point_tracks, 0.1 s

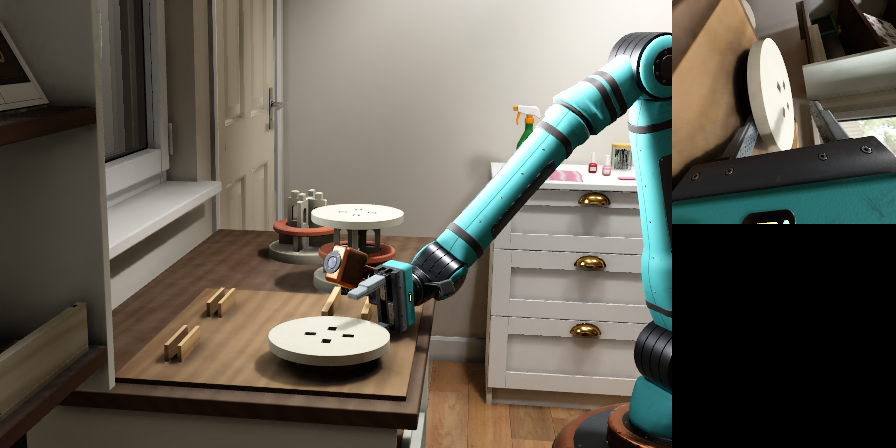R 37 151 1469, -65 30 -70, -9 -94 -32, 71. Camera 515, 1 -98 -21
0: (402.5, 290.4, 1.552)
1: (360.3, 341.8, 1.483)
2: (355.5, 290.5, 1.454)

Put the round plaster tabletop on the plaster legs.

0: (402.5, 290.7, 1.552)
1: (359.3, 331.1, 1.476)
2: (356.5, 302.3, 1.460)
